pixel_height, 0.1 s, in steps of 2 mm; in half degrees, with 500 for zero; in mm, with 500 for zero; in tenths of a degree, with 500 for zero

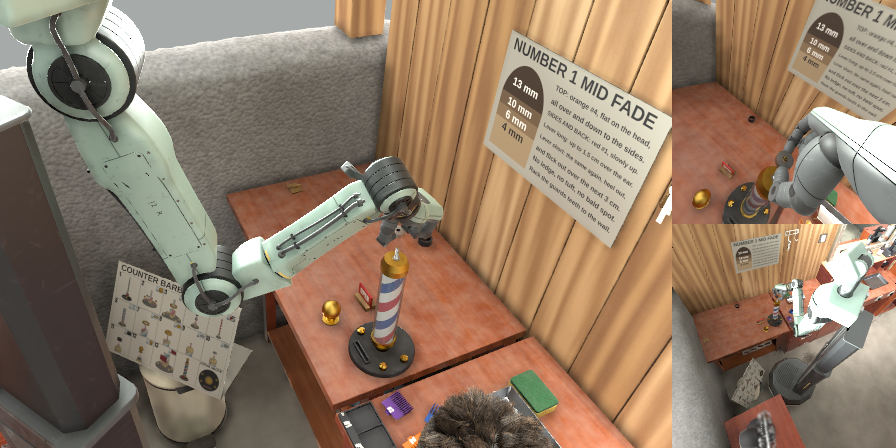R 160 716 828, -13 98 17, 77 -1 64, 13, tips 22 34 129, 24 77 130, 8 54 78, -13 51 69. Base. Camera 1836, 3 64 77, 100 -5 0

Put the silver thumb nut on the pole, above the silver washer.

R399243553499500500496t500501498i501496499m500500501r500500500 B500500500
